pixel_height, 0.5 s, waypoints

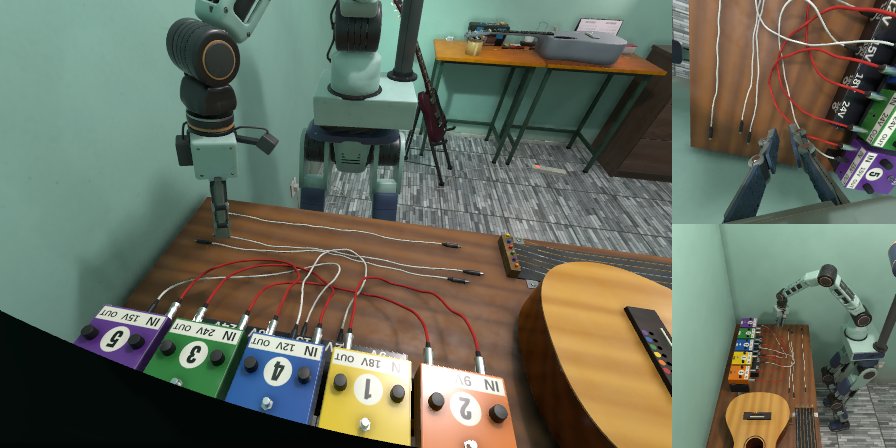R -203 393 418, -14 99 -6, 34 -1 -94, 20. Base. Camera 545, 1 69 73, 100 -1 0

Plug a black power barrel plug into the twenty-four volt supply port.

R202208113501554500500 B500500500
